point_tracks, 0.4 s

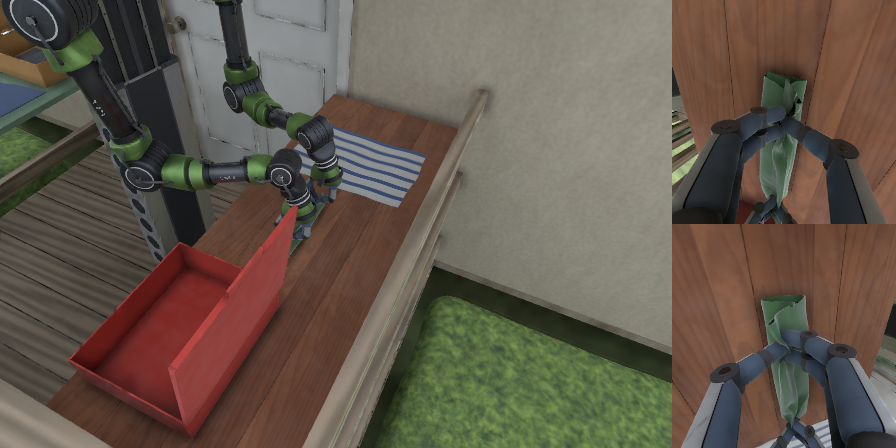R -126 31 1204, -30 56 77, -86 -51 4, 0, tips 0 -5 142, 12 6 144, -12 7 145. L -59 -75 1306, -29 55 78, 86 51 -4, 0, tips 0 6 142, 12 -7 145, -12 -7 145. Base. Camera 973, 4 -68 -73
0: (299.1, 208.6, 1.111)
1: (292.1, 236.2, 1.204)
2: (285.8, 232.4, 1.204)
3: (0.000, -0.005, 0.142)
4: (0.012, 0.006, 0.144)
5: (-0.012, 0.007, 0.145)
10: (326.3, 172.0, 1.212)
11: (318.0, 199.6, 1.305)
12: (312.3, 196.1, 1.306)
13: (0.000, 0.006, 0.142)
14: (0.012, -0.007, 0.145)
15: (-0.012, -0.007, 0.145)
base: (0.000, 0.000, 0.000)

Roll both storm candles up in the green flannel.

0: (313.1, 222.4, 1.123)
1: (302.6, 247.2, 1.217)
2: (293.0, 240.6, 1.215)
3: (0.000, -0.020, 0.145)
4: (0.012, 0.020, 0.146)
5: (-0.012, 0.020, 0.147)
10: (339.2, 185.1, 1.224)
11: (327.5, 210.2, 1.319)
12: (318.7, 204.0, 1.317)
13: (0.000, 0.020, 0.145)
14: (0.012, -0.020, 0.147)
15: (-0.012, -0.021, 0.147)
